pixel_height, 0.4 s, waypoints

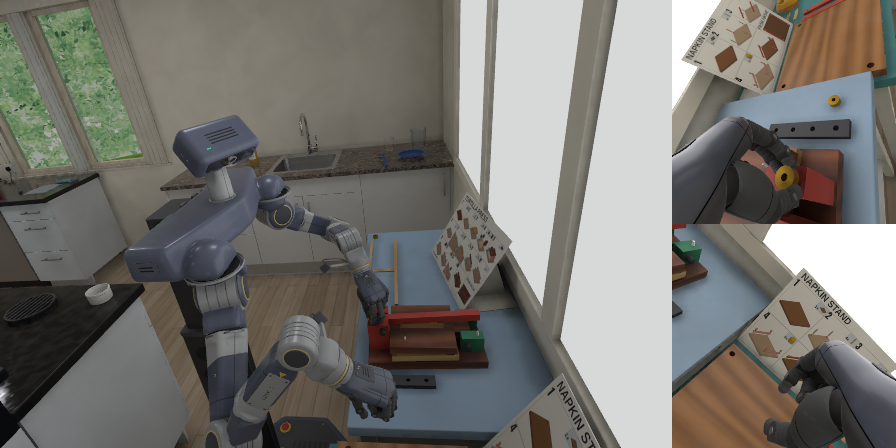R -7 644 494, 0 100 0, 100 0 4, 18, tips 15 24 125, 16 69 125, 7 44 74, -10 40 66, -22 39 59. L 9 746 887, 0 100 1, -48 -1 88, 17, tips 17 -33 124, 24 -65 125, 6 -67 125, -10 -41 59, -21 -40 53. Base. Camera 887, -6 43 90, 99 13 0

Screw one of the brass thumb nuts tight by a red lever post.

R375410242500500500499t500499500i500500500m500500500r500500500l500500500 L371315141499597500485t499491497i499506498m500506498r500499498l500500499 B500500500
